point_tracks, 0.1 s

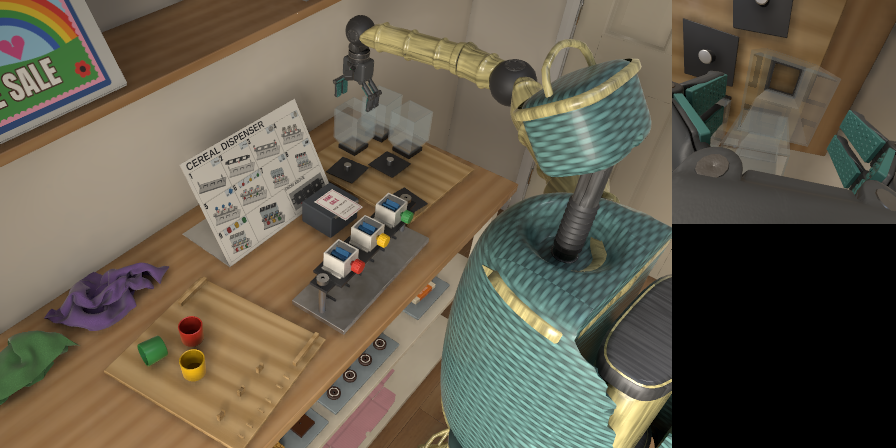R 63 -381 1971, -3 74 67, -75 -46 47, 112. Base. Camera 1229, 3 -74 -67
0: (357.4, 65.1, 1.891)
1: (371.9, 108.2, 1.940)
2: (339.1, 92.7, 2.003)
base: (0.000, 0.000, 0.000)

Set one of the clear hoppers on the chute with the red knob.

0: (357.0, 72.5, 1.909)
1: (371.4, 115.1, 1.958)
2: (338.9, 99.5, 2.020)
